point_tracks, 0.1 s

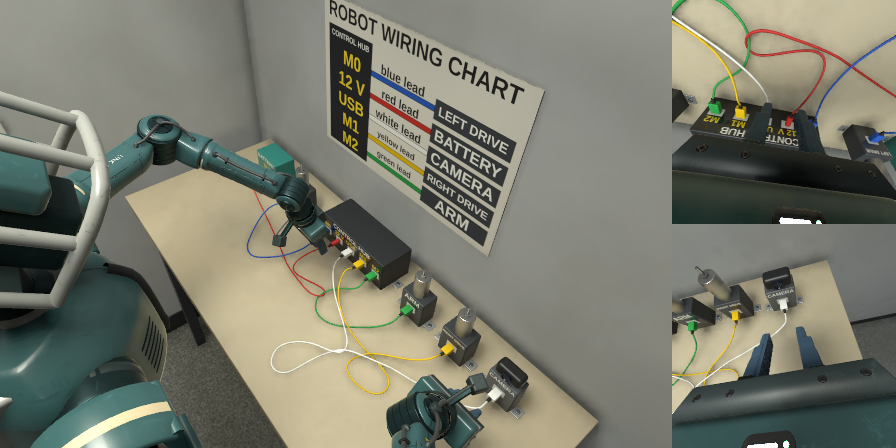R 227 319 811, 57 21 80, 60 55 -58, 34. L -46 52 1165, 23 56 80, -60 -56 57, 34. Base. Camera 954, 0 -72 -70
0: (437.2, 412.0, 0.716)
1: (452.4, 392.3, 0.827)
2: (475.7, 416.1, 0.796)
10: (303.3, 216.5, 1.070)
11: (310.7, 237.5, 1.181)
12: (323.0, 250.0, 1.150)
base: (0.000, 0.000, 0.000)

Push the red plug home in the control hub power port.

0: (437.2, 411.8, 0.716)
1: (452.4, 392.2, 0.827)
2: (475.7, 416.0, 0.796)
10: (305.9, 215.8, 1.099)
11: (317.7, 232.0, 1.212)
12: (329.9, 244.1, 1.182)
